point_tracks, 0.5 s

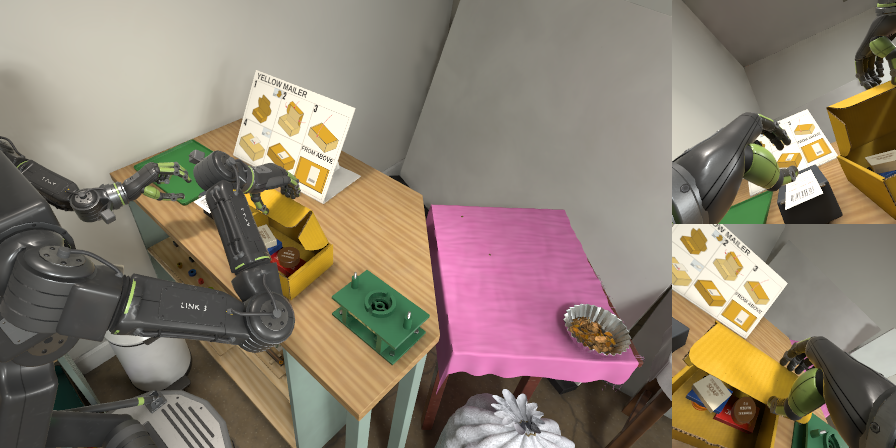R -142 -56 1053, 15 61 78, 63 -67 40, 50, tips 15 14 124, 21 80 125, 4 78 124, -12 80 121, -27 82 109. L -400 -96 1177, 76 19 62, -39 90 21, 32, tips 15 -23 125, 23 -71 125, 6 -70 125, -10 -40 67, -21 -39 60. Base. Camera 883, 0 -75 -67
0: (259.6, 162.5, 0.959)
1: (263.8, 208.9, 1.039)
2: (284.3, 189.4, 1.066)
3: (0.015, 0.014, 0.124)
4: (0.021, 0.080, 0.125)
5: (0.004, 0.078, 0.124)
6: (-0.012, 0.080, 0.121)
7: (-0.027, 0.082, 0.109)
10: (133.6, 174.4, 1.103)
11: (178.3, 195.1, 1.183)
12: (184.7, 176.8, 1.172)
13: (0.015, -0.023, 0.125)
14: (0.023, -0.071, 0.125)
15: (0.006, -0.070, 0.125)
16: (-0.010, -0.040, 0.067)
17: (-0.021, -0.039, 0.060)
base: (0.000, 0.000, 0.000)

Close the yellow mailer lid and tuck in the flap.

0: (250.5, 193.1, 0.976)
1: (254.3, 237.2, 1.054)
2: (275.2, 217.3, 1.083)
3: (0.015, 0.013, 0.125)
5: (0.004, 0.083, 0.127)
6: (-0.013, 0.079, 0.122)
10: (134.5, 174.4, 1.104)
11: (179.0, 195.1, 1.184)
12: (185.4, 176.8, 1.173)
